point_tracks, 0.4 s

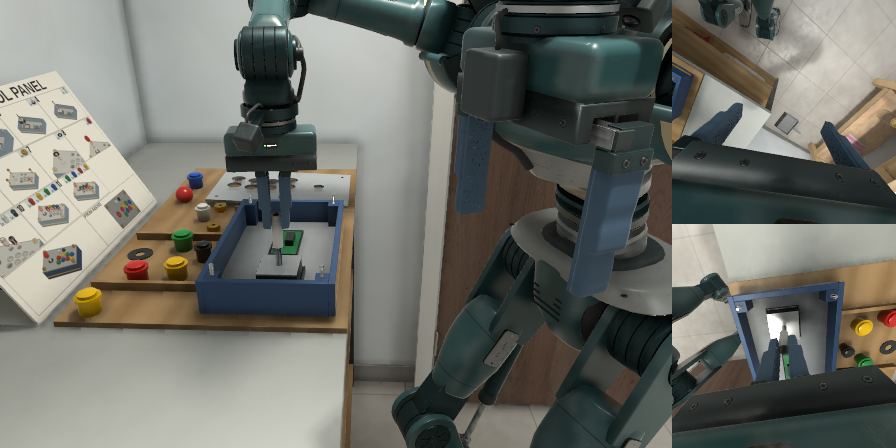R -80 -8 683, 1 91 42, -100 3 -5, 13. L 121 3 335, 1 91 42, 32 39 -86, 110. Base. Camera 401, -1 -91 -42
0: (269.8, 128.3, 0.633)
1: (287.5, 216.8, 0.684)
2: (262.9, 217.5, 0.682)
10: (550.1, 32.7, 0.285)
11: (595.7, 275.9, 0.280)
12: (465.9, 193.5, 0.391)
base: (0.000, 0.000, 0.000)

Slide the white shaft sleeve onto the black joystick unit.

0: (271.3, 150.8, 0.645)
1: (284.3, 236.2, 0.696)
2: (269.1, 236.6, 0.695)
10: (549.9, 32.8, 0.285)
11: (595.5, 275.9, 0.280)
12: (465.8, 193.5, 0.391)
